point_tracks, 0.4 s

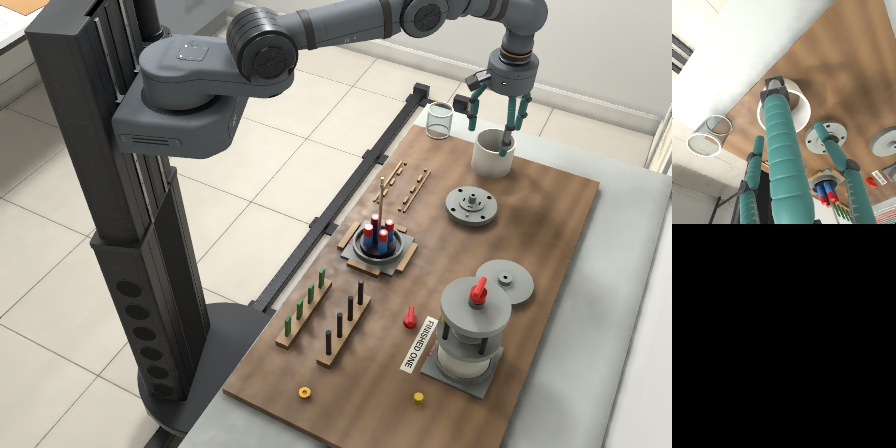R 360 -198 1531, 0 69 72, 88 34 -32, 104. Base. Camera 1070, 0 -70 -72
0: (506.3, 89.4, 1.445)
1: (470.2, 126.0, 1.552)
2: (523.3, 142.7, 1.511)
base: (0.000, 0.000, 0.000)

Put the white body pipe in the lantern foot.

0: (506.0, 89.9, 1.447)
1: (470.1, 126.5, 1.553)
2: (523.2, 143.0, 1.513)
